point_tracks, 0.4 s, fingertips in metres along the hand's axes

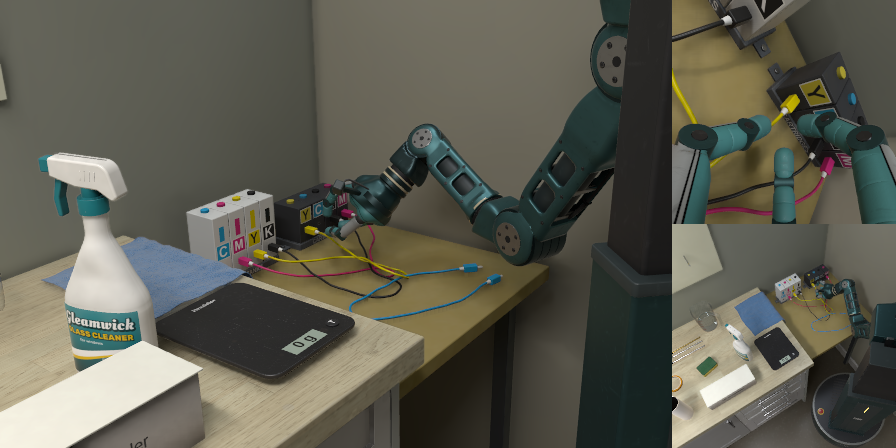R -1 -4 1508, -63 36 69, 30 -70 65, 27, tips 0 -22 152, 19 11 153, -19 11 152. Base. Camera 607, -3 -93 -36
0: (376.2, 196.8, 1.426)
1: (330.7, 229.9, 1.493)
2: (338.1, 212.6, 1.523)
3 thumb: (0.000, -0.022, 0.152)
4 index: (0.019, 0.011, 0.153)
5 middle: (-0.019, 0.011, 0.152)
base: (0.000, 0.000, 0.000)

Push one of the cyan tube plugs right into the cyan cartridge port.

0: (385.5, 203.4, 1.388)
1: (346.0, 231.9, 1.475)
2: (358.7, 215.3, 1.500)
3 thumb: (0.000, -0.022, 0.151)
